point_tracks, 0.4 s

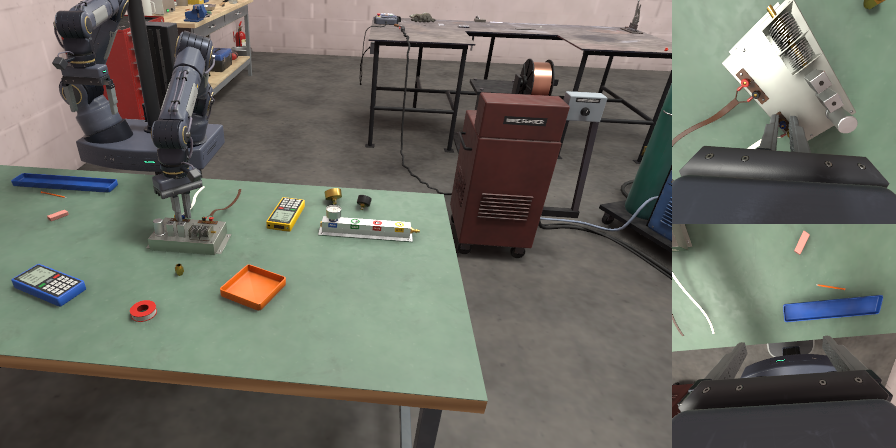R -693 -331 1360, -3 85 52, -99 -8 7, 110. L -406 -25 1260, -3 86 51, -74 33 -59, 15. Base. Camera 697, 3 -86 -52
0: (82.5, 64.4, 1.298)
1: (114.7, 108.8, 1.355)
2: (71.2, 106.1, 1.365)
10: (175.4, 172.4, 1.199)
11: (175.9, 215.8, 1.250)
12: (188.1, 211.6, 1.270)
base: (0.000, 0.000, 0.000)

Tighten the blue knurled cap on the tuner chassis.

0: (82.5, 64.3, 1.298)
1: (114.7, 108.7, 1.356)
2: (71.2, 106.1, 1.365)
10: (176.8, 171.9, 1.202)
11: (181.3, 216.2, 1.250)
12: (185.3, 209.8, 1.279)
